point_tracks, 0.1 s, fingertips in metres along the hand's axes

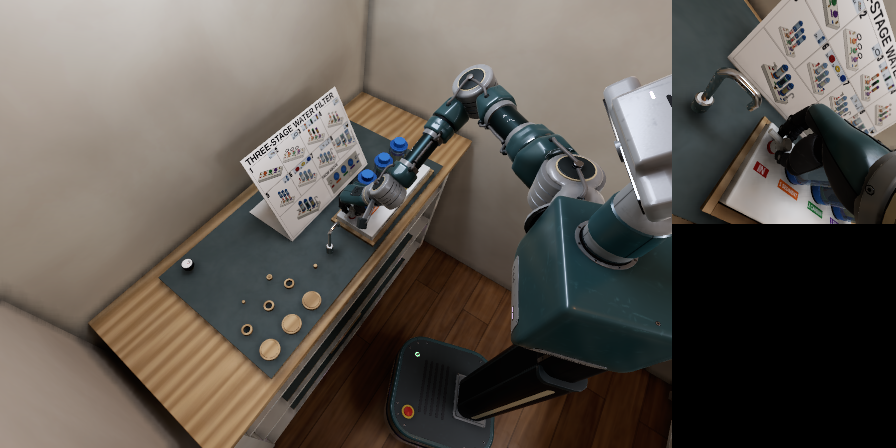R 52 -39 1094, 8 41 91, -84 -46 28, 13, tips 12 33 123, 23 62 126, 4 61 125, -10 43 56, -22 42 51. Base. Camera 954, 0 -57 -82
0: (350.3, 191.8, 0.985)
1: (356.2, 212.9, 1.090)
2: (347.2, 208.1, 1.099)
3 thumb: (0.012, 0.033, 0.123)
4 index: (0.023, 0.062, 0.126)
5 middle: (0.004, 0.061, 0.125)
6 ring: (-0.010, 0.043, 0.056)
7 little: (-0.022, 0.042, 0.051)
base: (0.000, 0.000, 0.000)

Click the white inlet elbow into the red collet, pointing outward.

0: (351.0, 192.2, 0.988)
1: (357.3, 213.4, 1.092)
2: (347.9, 208.5, 1.101)
3 thumb: (0.011, 0.033, 0.123)
4 index: (0.023, 0.062, 0.125)
5 middle: (0.003, 0.062, 0.124)
